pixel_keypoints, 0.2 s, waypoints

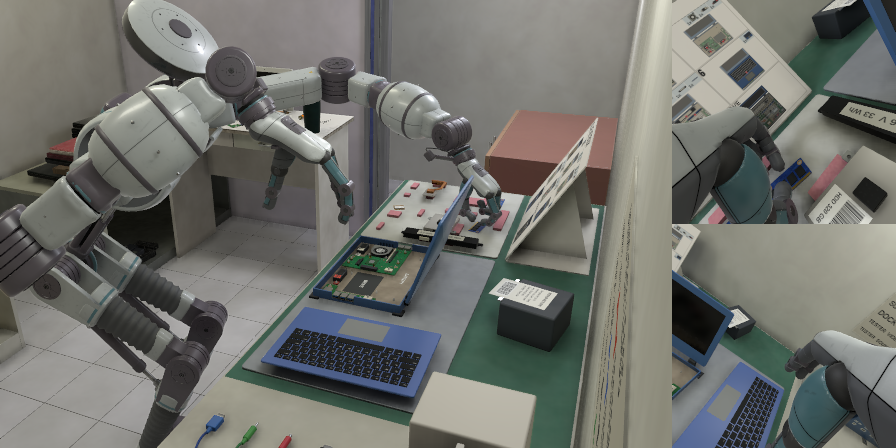R -50 -33 1144, 2 91 41, 94 12 -32, 119, tips 21 -14 152, 30 130 154, 6 130 155. L 383 -2 1776, 2 92 40, -71 -27 66, 6, tips 24 -39 133, 26 -78 135, 8 -54 93. Base. Camera 754, -1 -91 -41

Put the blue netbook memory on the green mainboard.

R468371500t500500500 L642438501634497503646503500t500500500i500501500m500500500
